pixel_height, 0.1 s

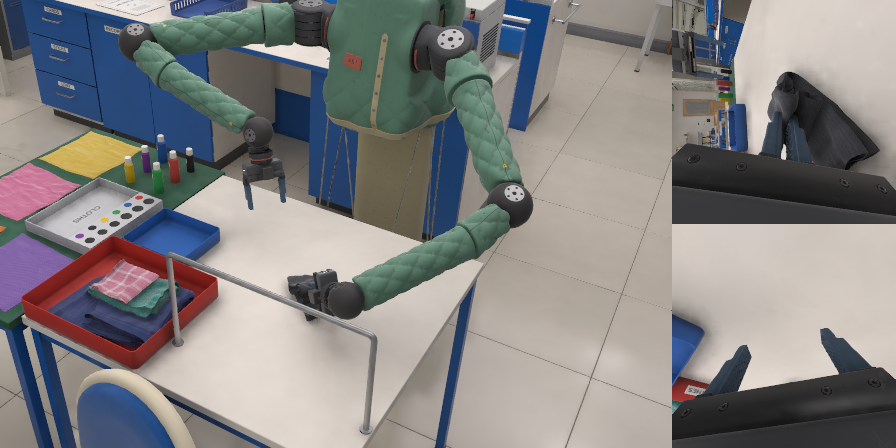R -158 1146 1812, 13 96 -26, 90 0 43, 91. L -10 1194 1476, -37 47 80, 20 88 -43, 7. Base. Camera 1242, 2 56 83, 100 -4 0

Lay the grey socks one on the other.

R266201096500500500500 L312285048498503499499 B500500500
